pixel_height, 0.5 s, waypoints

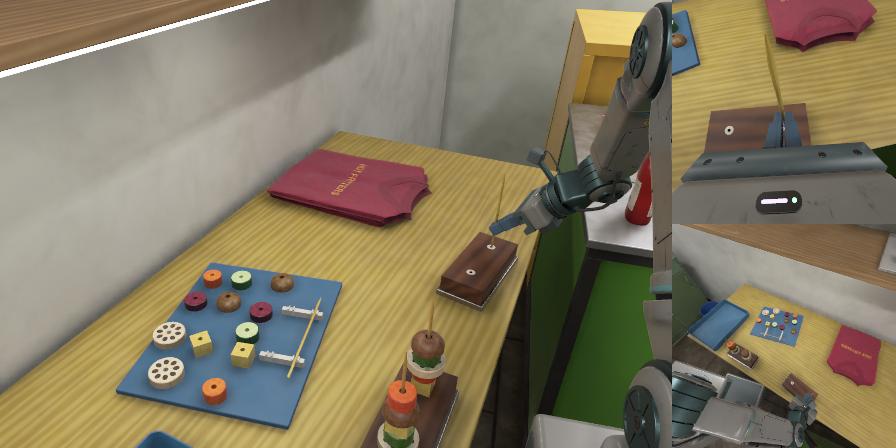R 320 564 891, -58 70 40, 58 1 82, 3. Base. Camera 657, 0 53 85, 100 0 0

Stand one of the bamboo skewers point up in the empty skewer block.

R497227091500500500527 B500500500
